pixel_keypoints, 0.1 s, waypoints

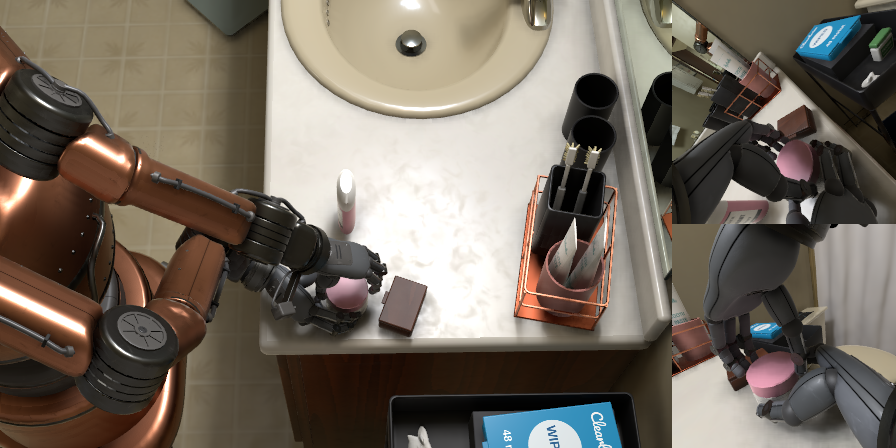R 14 104 1393, 86 0 51, 27 85 -46, 52, tips 13 8 105, 20 73 105, 5 73 105, -8 36 47. L 18 91 1364, 1 45 89, -99 13 -6, 58, tips 16 -2 105, 19 -73 105, 3 -73 105, -10 -67 102. Camera 1312, -2 -45 -89

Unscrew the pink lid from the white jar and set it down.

R435610501504580498515632503t505547482i498473495m500474493r500500500 L513542497502608495524584500t498466494i499517499m500509499r500500501
